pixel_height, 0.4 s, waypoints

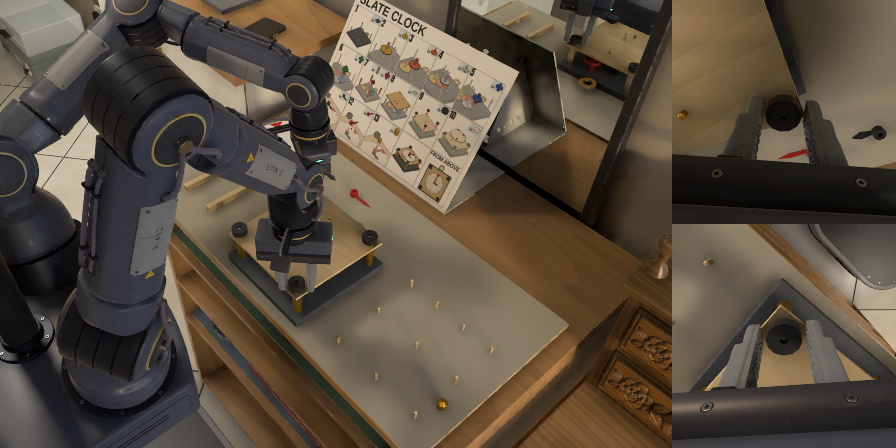R -55 818 672, 0 100 0, -100 0 7, 35. L -39 817 898, 0 100 0, -27 0 96, 32. Base. Camera 914, 1 71 70, 100 -1 0

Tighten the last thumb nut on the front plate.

R296281097500500500506 L310185097500500500508 B500500500
